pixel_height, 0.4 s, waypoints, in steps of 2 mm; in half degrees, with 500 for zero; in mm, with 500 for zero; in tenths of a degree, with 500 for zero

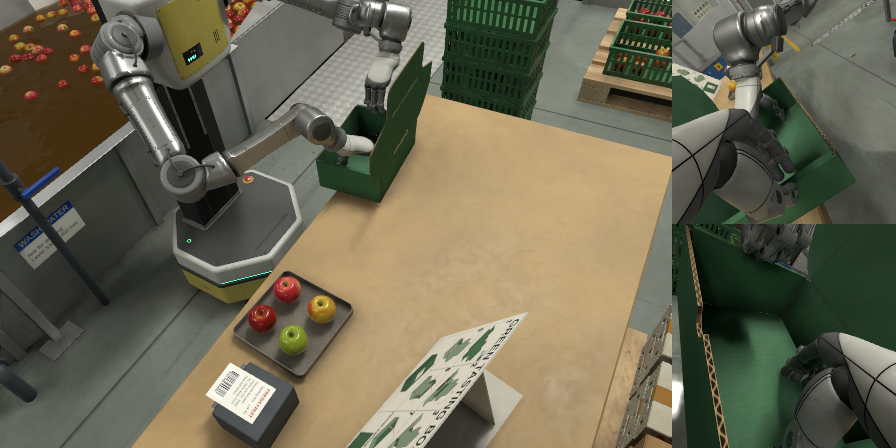R -25 995 1063, 1 100 0, 96 -1 29, 87, tips 10 0 133, 25 103 136, 7 104 135, -11 104 131. L 32 904 1236, 0 100 -1, 44 0 90, 11, tips 17 -40 132, 24 -68 133, 6 -68 135, -11 -70 130. Base. Camera 1812, -7 75 66, 100 10 0

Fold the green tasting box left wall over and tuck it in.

R360173403501500500499t500500500i500499500m500499501r500500500 L383102451500500501525t498515502i501488502m500491500r500492501 B500500500
